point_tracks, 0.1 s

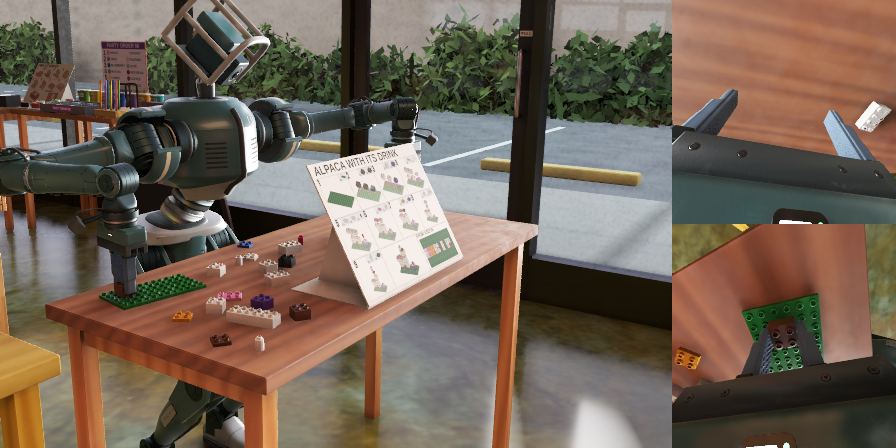R -416 120 1448, -1 97 25, -72 -18 68, 30. L 180 -107 2028, -1 97 24, -64 18 -74, 110. Base. Camera 503, 1 -97 -24
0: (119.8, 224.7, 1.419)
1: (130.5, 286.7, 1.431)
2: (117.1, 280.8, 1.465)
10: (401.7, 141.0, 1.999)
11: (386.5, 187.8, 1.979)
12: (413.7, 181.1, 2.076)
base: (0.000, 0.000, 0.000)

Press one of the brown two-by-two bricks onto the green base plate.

0: (119.9, 226.4, 1.420)
1: (126.5, 286.5, 1.442)
2: (121.2, 284.2, 1.456)
